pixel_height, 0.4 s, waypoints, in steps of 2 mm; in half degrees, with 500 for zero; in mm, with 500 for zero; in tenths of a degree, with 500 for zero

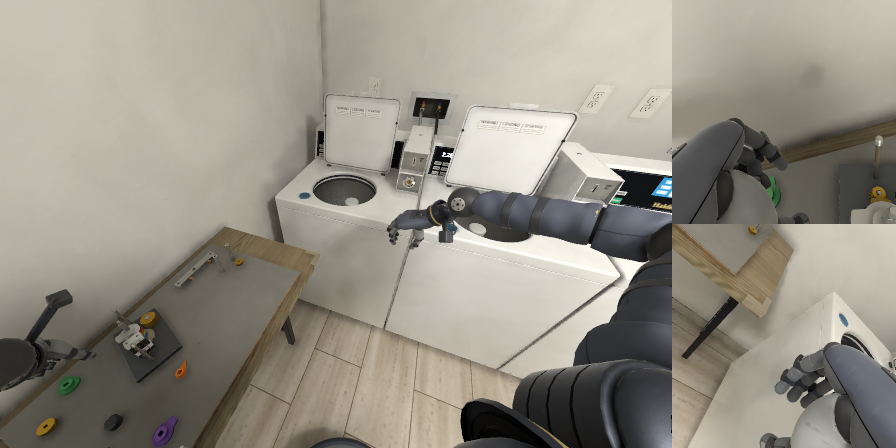R 209 496 493, 3 99 13, -90 -3 44, 39, tips 15 19 125, 21 74 126, 4 74 125, -12 74 122, -28 76 110. L -584 546 197, 4 96 27, 99 0 -16, 29, tips 15 -16 124, 15 -77 125, 6 -43 74, -10 -40 66, -22 -39 59. Base. Camera 1509, 0 65 76, 100 0 0

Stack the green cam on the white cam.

R402242507500500500501t500500500i500501500m500500500r500500500l500500500 L061368469498441500500t500500500m500500500r500500499l500500500 B500500500
